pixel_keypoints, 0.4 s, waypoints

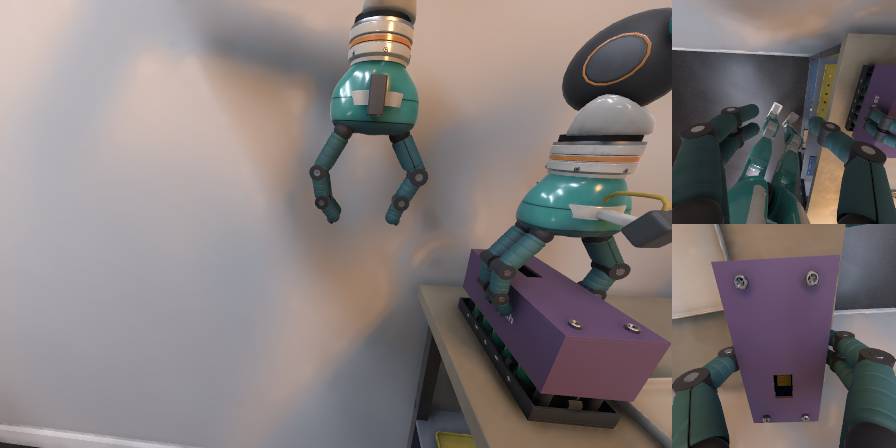R 240 90 266, 0 94 34, -100 -3 8, 74, tips 0 -48 146, 12 43 146, -12 43 147. L 33 -18 274, -5 93 36, 99 9 -7, 55, tips 0 36 146, 12 -35 146, -12 -35 146. Base. Head 33 20. Camera 267, 0 -94 -34

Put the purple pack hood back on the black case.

R734472507734619509663613504t500523497i500480497m500481497 L537312500559481499495474501t500500500i500500500m500499500 B500500500 E499500
